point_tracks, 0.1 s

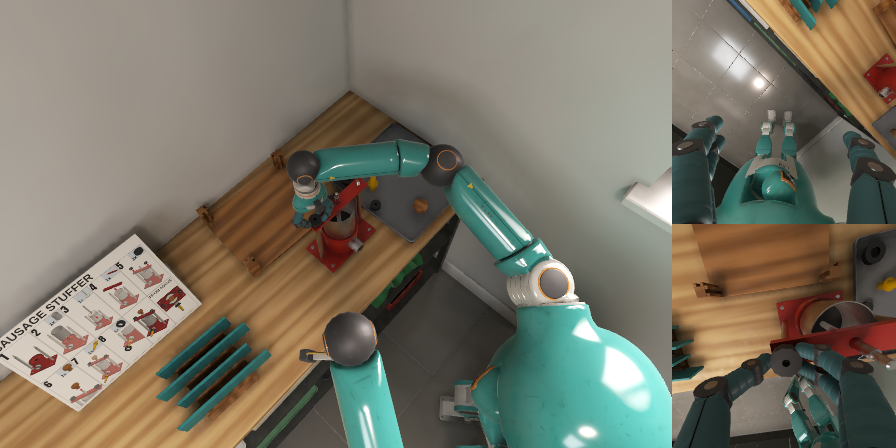R -57 -12 1169, 6 47 88, 78 -57 25, 24, tips 0 -20 145, 12 20 146, -12 22 146. L 32 264 821, 6 46 88, 7 -89 46, 126, tips 0 75 145, 12 -74 147, -12 -74 147. Base. Camera 2076, -6 -46 -88
0: (308.1, 194.2, 1.063)
1: (306.4, 223.2, 1.163)
2: (319.8, 213.7, 1.174)
3: (0.000, -0.020, 0.145)
4: (0.012, 0.020, 0.146)
5: (-0.012, 0.022, 0.146)
10: (351.0, 354.6, 0.714)
11: (354.7, 328.2, 0.854)
12: (350.7, 411.3, 0.787)
13: (0.000, 0.075, 0.145)
14: (0.012, -0.074, 0.147)
15: (-0.012, -0.074, 0.147)
base: (0.000, 0.000, 0.000)

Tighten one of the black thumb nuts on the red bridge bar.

0: (308.5, 194.5, 1.062)
1: (307.9, 219.6, 1.168)
2: (318.9, 217.8, 1.169)
3: (0.000, -0.006, 0.140)
4: (0.012, 0.010, 0.143)
5: (-0.012, 0.012, 0.143)
10: (351.4, 354.9, 0.714)
11: (355.0, 328.4, 0.854)
12: (351.0, 411.5, 0.787)
